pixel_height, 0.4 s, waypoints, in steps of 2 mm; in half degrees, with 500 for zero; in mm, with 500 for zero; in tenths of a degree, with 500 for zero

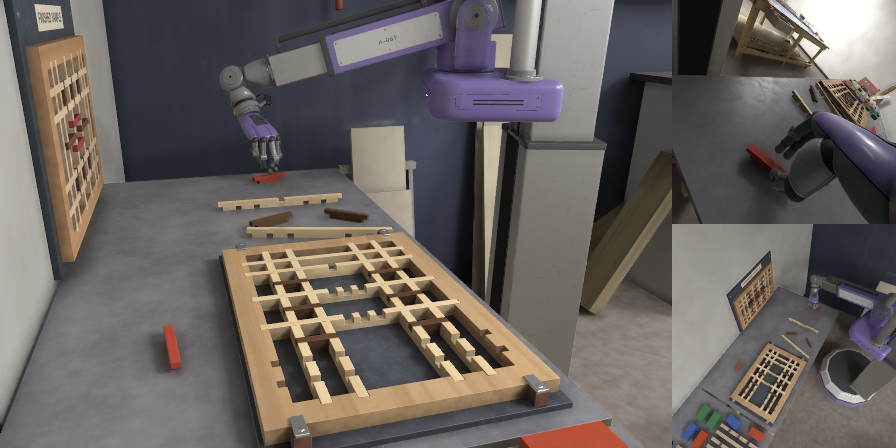R -171 361 1422, 0 100 0, 65 0 -76, 22, tips 15 29 122, 24 66 122, 6 66 122, -8 31 78, -19 32 70. Base. Camera 1202, 0 34 94, 100 0 0

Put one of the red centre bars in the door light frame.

R268169415500500500501t500500500i500501500r500500499l500500499 B500500500
